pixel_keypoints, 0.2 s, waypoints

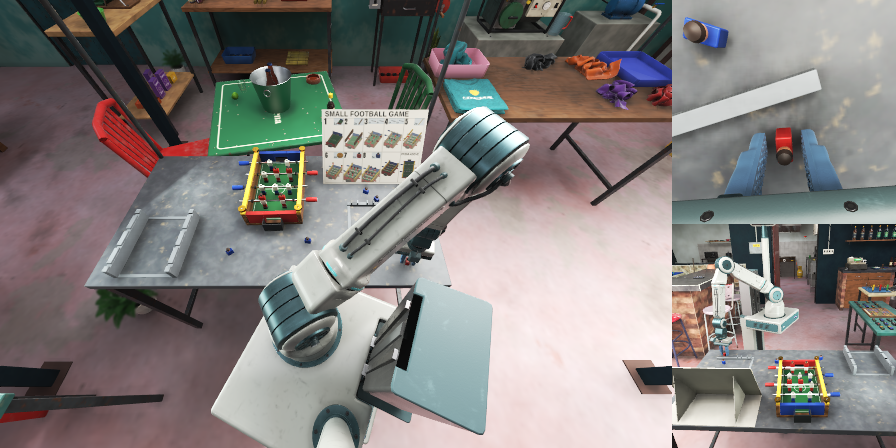R 256 130 870, 0 56 83, 97 19 -13, 29. Base. Head -67 56. Camera 811, 0 -56 -83

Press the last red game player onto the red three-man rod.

R580528499566552498574554501 B500500500 E500500
